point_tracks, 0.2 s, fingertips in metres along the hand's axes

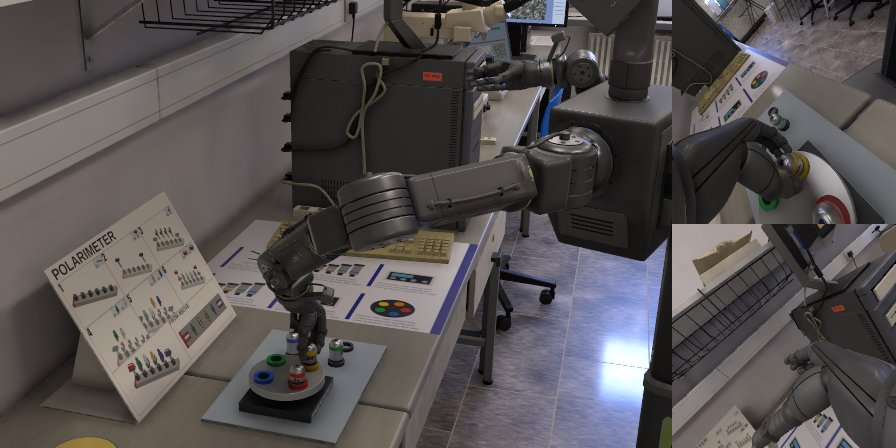R 311 -308 1909, -89 30 -34, -42 -27 87, 81, tips 13 -10 103, 18 89 104, 3 90 105, -11 90 102, -24 88 86. L -47 220 1586, -8 98 18, -38 14 -91, 31, tips 13 -17 105, 20 -60 105, 5 -61 105, -9 -34 52, -19 -34 48. Base. Camera 871, 0 -93 -36
0: (530.0, 62.7, 1.950)
1: (496.9, 79.4, 1.866)
2: (470.0, 73.3, 1.953)
3 thumb: (0.013, -0.010, 0.103)
4 index: (0.018, 0.089, 0.104)
5 middle: (0.003, 0.090, 0.105)
6 ring: (-0.011, 0.090, 0.102)
7 little: (-0.024, 0.088, 0.086)
10: (312.7, 282.7, 1.565)
11: (301.7, 353.3, 1.563)
12: (313.6, 345.6, 1.610)
13 thumb: (0.013, -0.017, 0.105)
14 index: (0.020, -0.060, 0.105)
15 middle: (0.005, -0.061, 0.105)
16 ring: (-0.009, -0.034, 0.052)
17 little: (-0.019, -0.034, 0.048)
base: (0.000, 0.000, 0.000)

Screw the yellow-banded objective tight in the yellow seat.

0: (530.0, 62.8, 1.950)
1: (496.9, 79.5, 1.866)
2: (470.0, 73.3, 1.953)
10: (305.2, 282.3, 1.565)
11: (310.7, 353.8, 1.562)
12: (305.7, 344.8, 1.611)
15 middle: (0.006, -0.061, 0.106)
16 ring: (-0.009, -0.034, 0.054)
17 little: (-0.018, -0.033, 0.048)
